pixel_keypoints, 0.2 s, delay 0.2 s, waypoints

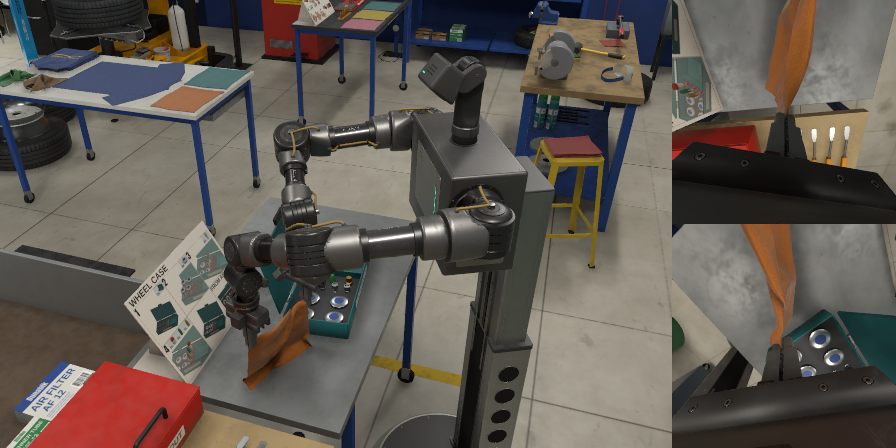R -84 217 1784, 2 84 54, -79 -32 52, 2. L -219 302 1633, 2 84 54, 79 32 -52, 2. Base. Camera 2168, -2 -84 -54

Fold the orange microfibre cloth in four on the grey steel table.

R474566496479621495472614498 L412621501421678499413671503 B500500500
